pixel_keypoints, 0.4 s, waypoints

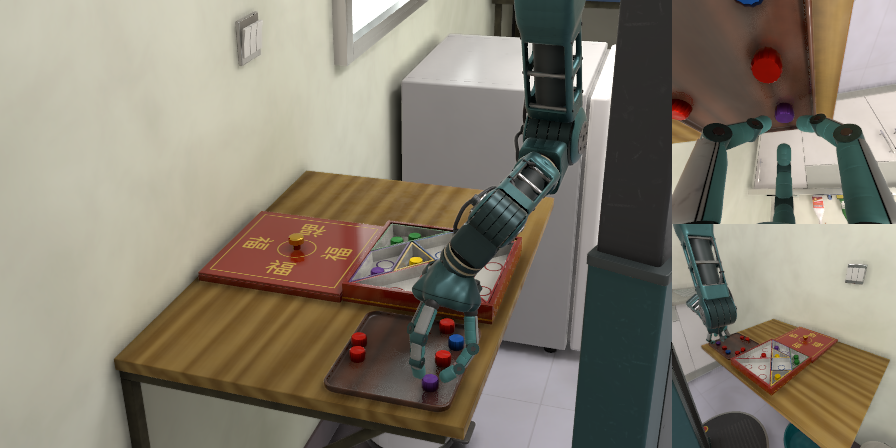R 134 208 1349, -24 97 3, 45 14 -88, 35, tips 0 -26 153, 23 13 153, -22 13 153. Base. Camera 820, -4 -90 -43

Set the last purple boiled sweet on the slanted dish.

R611604502580715504602732501t500498500i502501500m498501500 B500500500
